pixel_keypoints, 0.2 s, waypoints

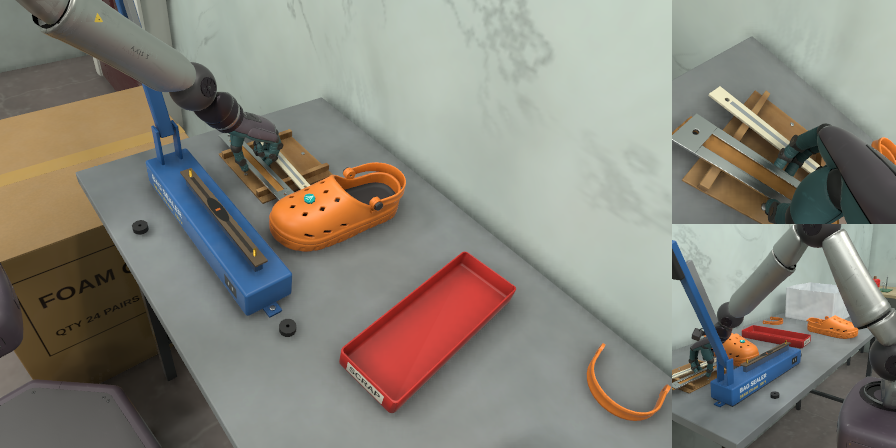R -163 -126 1021, -7 71 70, 81 -37 45, 31, tips 14 23 124, 24 68 125, 6 69 125, -9 41 57, -20 39 56. Camera 1468, 9 -71 -70

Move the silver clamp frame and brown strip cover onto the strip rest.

R415326497411408501426399495t503520494i499489497m499492497r500500500l501500500
